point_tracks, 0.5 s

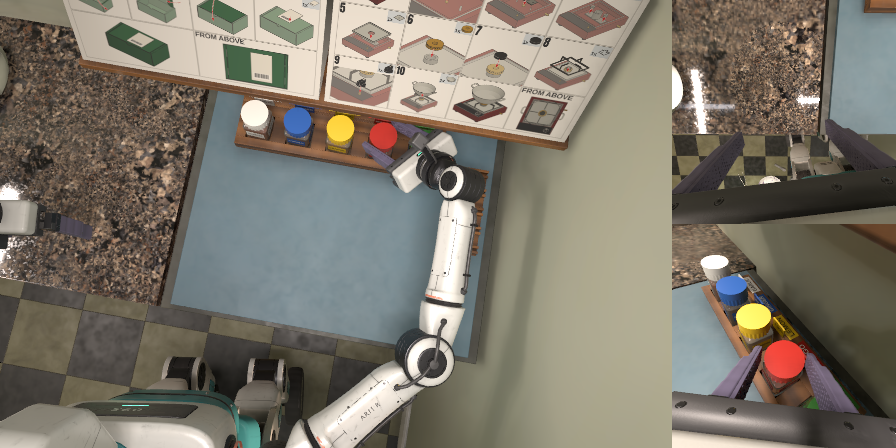R 99 -184 1070, -45 -45 77, 78 -62 9, 69. L -506 12 884, -1 15 99, 100 2 0, 128. Base. Camera 1158, 1 -15 -99
0: (414.5, 155.7, 0.978)
1: (365.7, 148.5, 1.066)
2: (398.0, 123.2, 1.074)
10: (0.7, 219.0, 0.765)
11: (87.5, 230.8, 0.884)
12: (2.6, 228.7, 0.884)
base: (0.000, 0.000, 0.000)

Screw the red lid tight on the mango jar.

0: (414.6, 155.6, 0.978)
1: (369.7, 145.4, 1.067)
2: (394.1, 126.2, 1.073)
10: (0.7, 219.0, 0.765)
11: (87.5, 230.8, 0.884)
12: (2.7, 228.7, 0.884)
